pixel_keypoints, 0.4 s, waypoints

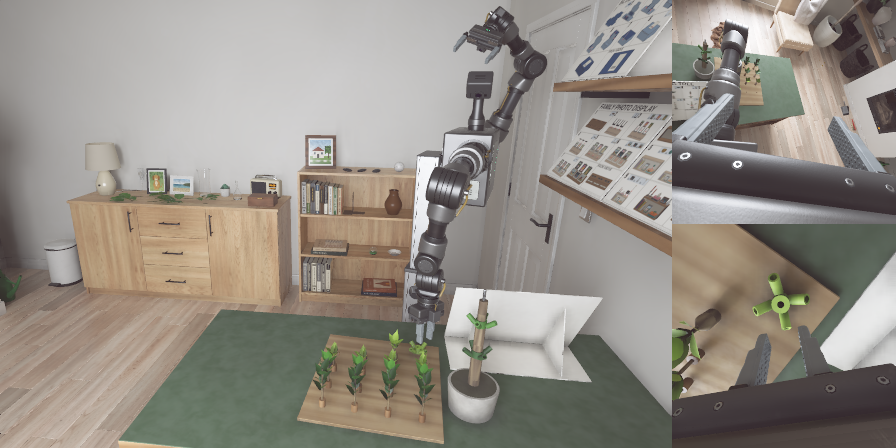R 288 368 1356, -1 96 29, 84 -15 53, 33. L 470 -589 1445, -61 72 -34, -79 -49 37, 110. Base. Camera 1627, 1 -96 -29

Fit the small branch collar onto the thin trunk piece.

R590639511581692511593684511 L650216500 B500500500
